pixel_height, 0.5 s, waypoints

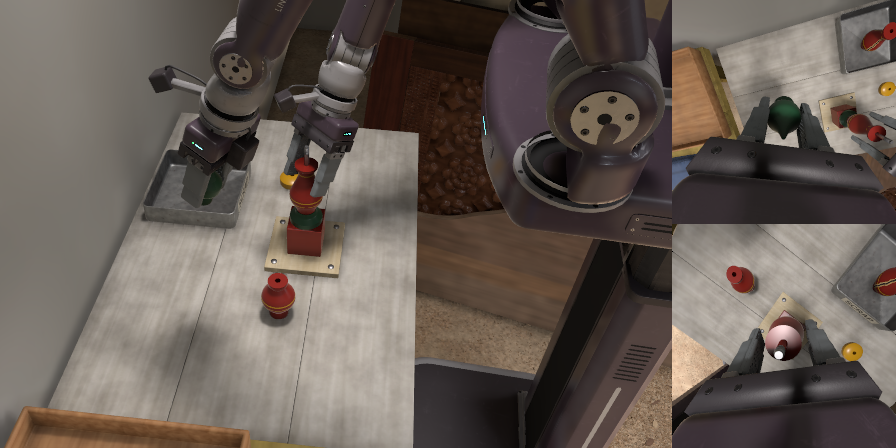R -23 722 849, -29 92 -25, -65 0 76, 59. L -154 601 684, -31 95 8, 49 9 87, 40. Base. Camera 889, 2 70 72, 100 -4 0

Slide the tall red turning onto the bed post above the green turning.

R305166192501500501502 L204185288500500500490 B500500500
